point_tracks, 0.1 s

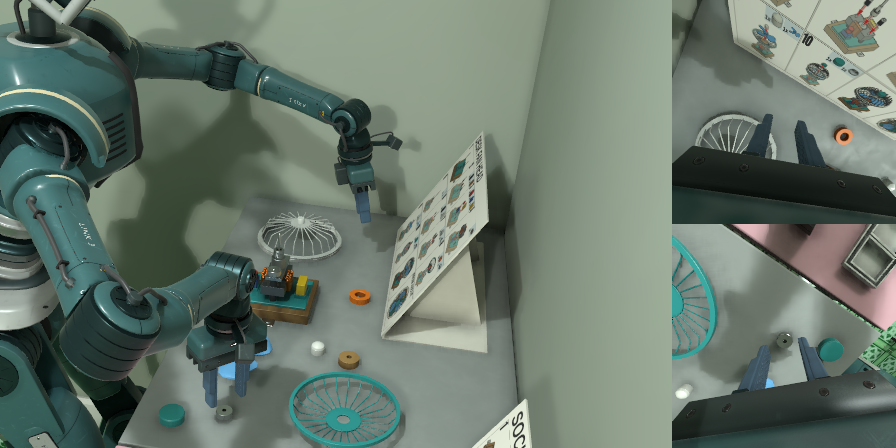R -167 256 1280, -8 88 46, -81 21 -55, 40. L 56 -25 1720, 13 86 49, 16 47 -87, 32. Base. Camera 882, 8 -88 -46
0: (226.9, 326.3, 1.225)
1: (242.2, 385.2, 1.297)
2: (207.5, 397.8, 1.264)
10: (355.6, 158.1, 1.662)
11: (364.8, 216.9, 1.698)
12: (360.0, 205.3, 1.743)
base: (0.000, 0.000, 0.000)

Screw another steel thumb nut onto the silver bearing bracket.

0: (226.4, 331.5, 1.230)
1: (241.7, 389.9, 1.302)
2: (207.1, 402.6, 1.269)
10: (355.6, 158.1, 1.662)
11: (364.8, 216.9, 1.697)
12: (360.1, 205.3, 1.743)
